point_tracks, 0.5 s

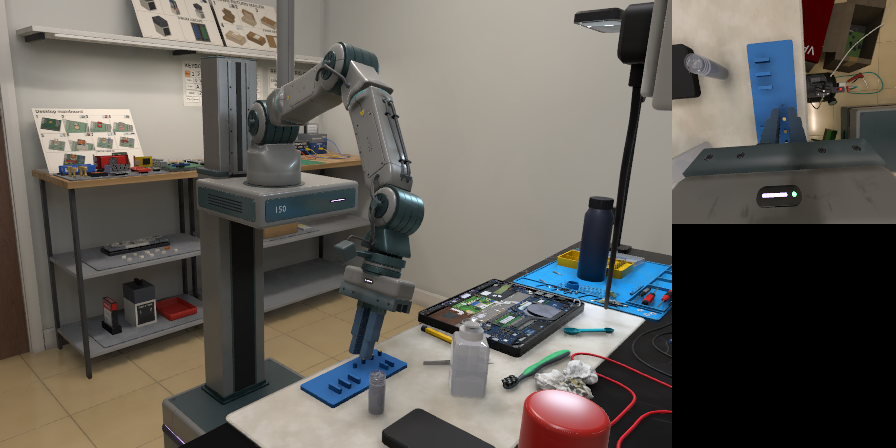R 40 196 807, -25 97 -3, -71 -16 68, 12. Base. Camera 409, 2 -97 -23
0: (379.1, 273.4, 0.811)
1: (368.1, 350.8, 0.796)
2: (353.1, 344.3, 0.818)
base: (0.000, 0.000, 0.000)

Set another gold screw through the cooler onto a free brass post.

0: (379.5, 275.9, 0.813)
1: (368.5, 353.2, 0.798)
2: (353.5, 346.6, 0.820)
